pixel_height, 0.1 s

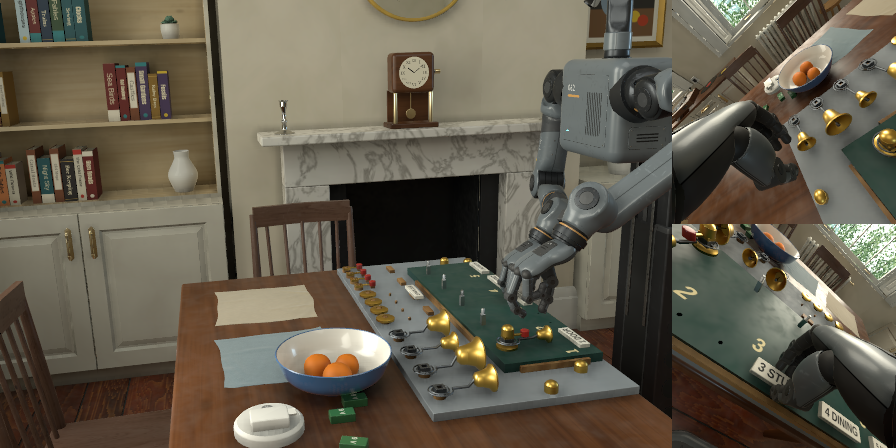R 450 598 1620, 0 100 0, -98 0 -20, 21, tips 17 27 124, 25 65 125, 6 66 125, -13 41 58. L 354 470 1195, 0 100 0, 98 0 18, 29, tips 16 -24 123, 26 -70 124, 6 -70 124, -13 -40 66. Base. Camera 654, -1 24 97, 100 3 0

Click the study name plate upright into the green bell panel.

R519292057500500500504t500498500i500503500m500503500r500500501 L530306184500500500499t500500500i500500500m500500500r500500500 B500500500
